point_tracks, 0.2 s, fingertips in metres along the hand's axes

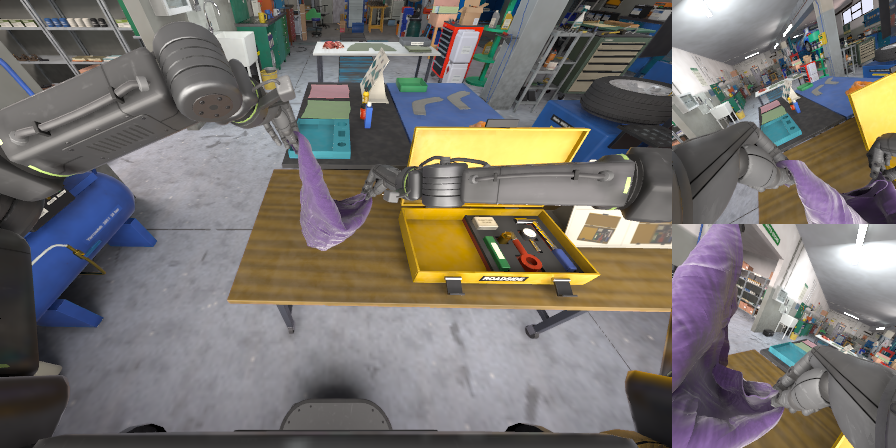R 75 -74 546, -39 44 81, -26 -90 36, 0, tips 12 34 106, 18 44 106, 3 42 106, -11 38 103, -23 40 92. L -74 -159 430, 35 48 80, 1 85 -52, 0, tips 10 -33 106, 14 -43 105, 2 -40 106, -10 -38 102, -23 -40 92. Base. Head 0 48. Camera 1421, 0 -67 -74
0: (396.1, 159.8, 0.450)
1: (367.2, 196.1, 0.543)
2: (364.7, 189.2, 0.550)
3 thumb: (0.012, 0.034, 0.106)
4 index: (0.018, 0.044, 0.106)
5 middle: (0.003, 0.042, 0.106)
6 ring: (-0.011, 0.038, 0.103)
7 little: (-0.023, 0.040, 0.092)
10: (257.3, 77.5, 0.334)
11: (296.2, 143.8, 0.425)
12: (297.0, 136.8, 0.435)
13 thumb: (0.010, -0.033, 0.106)
14 index: (0.014, -0.043, 0.105)
15 middle: (0.002, -0.040, 0.106)
16 ring: (-0.010, -0.038, 0.102)
17 little: (-0.023, -0.040, 0.092)
base: (0.000, 0.000, 0.000)
head: (-0.001, 0.830)

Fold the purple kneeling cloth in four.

0: (386.4, 176.1, 0.478)
1: (362.1, 208.7, 0.572)
2: (359.4, 202.0, 0.579)
3 thumb: (0.014, 0.056, 0.097)
4 index: (0.017, 0.031, 0.101)
5 middle: (0.004, 0.035, 0.103)
6 ring: (-0.011, 0.039, 0.102)
10: (264.6, 18.8, 0.291)
11: (289.5, 108.5, 0.392)
12: (290.6, 101.4, 0.401)
13 thumb: (0.015, -0.056, 0.096)
14 index: (0.017, -0.029, 0.100)
15 middle: (0.004, -0.033, 0.102)
16 ring: (-0.010, -0.039, 0.102)
17 little: (-0.023, -0.040, 0.091)
